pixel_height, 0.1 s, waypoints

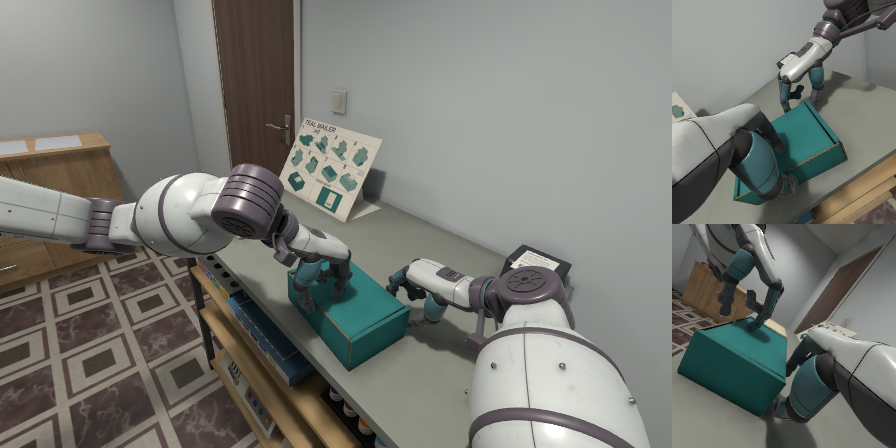R 161 449 479, -25 91 34, -54 -42 73, 26, tips 21 26 154, 22 90 155, 9 54 92. L -2 412 456, 2 100 1, -80 2 -60, 25, tips 21 -26 153, 22 -88 154, 9 -54 93. Base. Camera 509, 3 48 88, 100 -5 0

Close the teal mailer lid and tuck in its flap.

R404304063500500500499t500500500i499501500m500500499 L323296098499500502501t500500500i500499500m500500500 B500500500
